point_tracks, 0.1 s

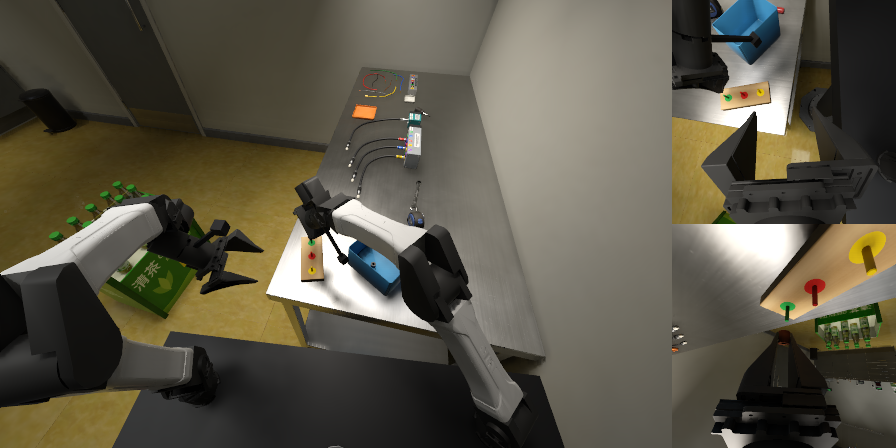R -72 32 775, -36 8 93, -82 45 -36, 15. L -183 92 565, 68 44 59, 1 79 -61, 75. Camera 701, 0 -63 -78
0: (324.3, 231.3, 0.664)
1: (316.6, 230.8, 0.782)
2: (307.2, 236.0, 0.769)
10: (202.2, 242.5, 0.495)
11: (250.4, 283.1, 0.536)
12: (258.3, 245.8, 0.594)

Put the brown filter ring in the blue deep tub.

0: (333.2, 225.7, 0.635)
1: (323.6, 229.0, 0.752)
2: (316.8, 233.0, 0.743)
